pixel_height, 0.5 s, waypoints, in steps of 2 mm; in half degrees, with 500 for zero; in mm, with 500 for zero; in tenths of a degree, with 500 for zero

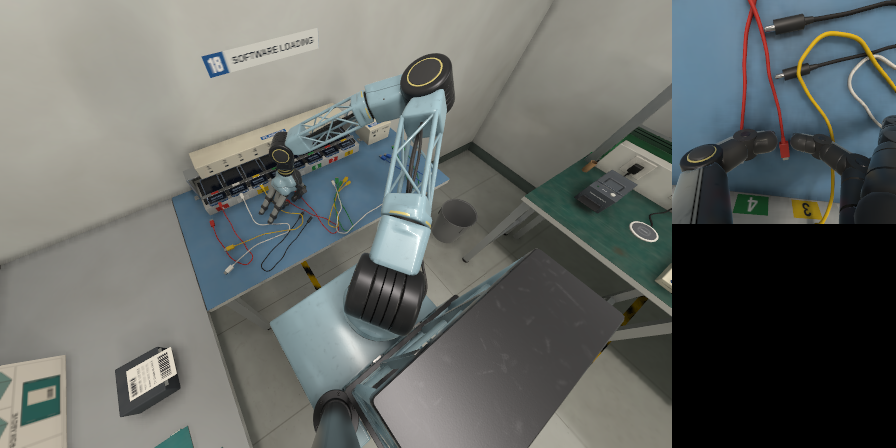R -194 822 626, -6 100 -6, -70 -9 -71, 15, tips 0 -20 157, 30 124 158, 0 18 160, -30 123 158. Base. Camera 1632, 0 85 53, 100 0 0

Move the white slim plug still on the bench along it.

R290199416500500500502t500500501i500502499m500501500r500502498 B500500500
